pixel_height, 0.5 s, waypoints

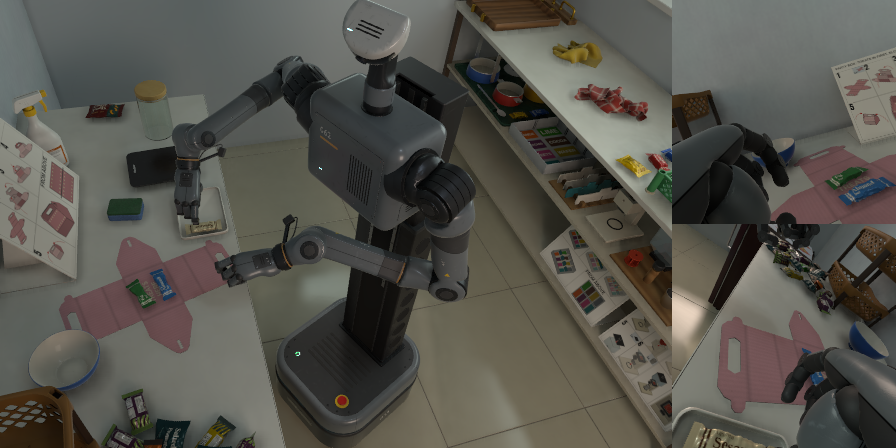R -322 1131 1070, -1 100 0, -1 0 -100, 25, tips 17 18 108, 27 75 109, 6 44 75, -13 41 66. L -184 1066 814, -55 82 15, 77 42 49, 13, tips 18 -26 107, 26 -67 109, 6 -44 75, -13 -41 67. Base. Camera 1209, 5 73 68, 100 -7 0

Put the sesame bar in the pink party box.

R198211068500484499499t500500500i500500500m500500501r500500499 L230273143500500500501t500500500i500500500m500500500r500500500 B500500500
